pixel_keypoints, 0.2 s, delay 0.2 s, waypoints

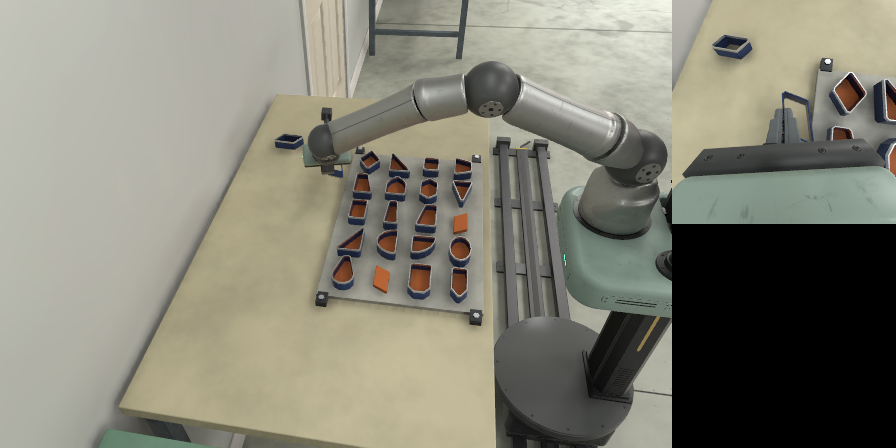R -22 -158 1395, 1 9 100, 100 -7 0, 1. Base. Camera 915, -5 -72 -69

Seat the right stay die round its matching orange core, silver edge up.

R488372488486399487491399487 B500500500
